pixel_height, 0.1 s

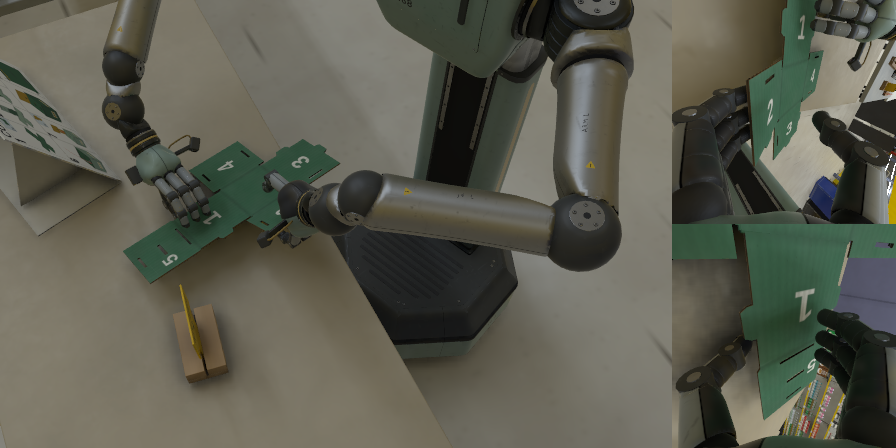R -275 1147 731, 51 52 -69, 41 -85 -34, 65, tips 0 -43 145, 23 41 147, 0 40 146, -23 40 146. L -93 1047 689, -41 75 52, -48 -66 58, 59, tips 0 39 145, 23 -37 147, 0 -38 147, -23 -37 147. Camera 1198, 0 85 53, 100 0 0

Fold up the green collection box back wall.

R194223050500500500501t500500500i500500500m500500500r500500500 L279206150500500500501t500500500i500500500m500500500r500501500
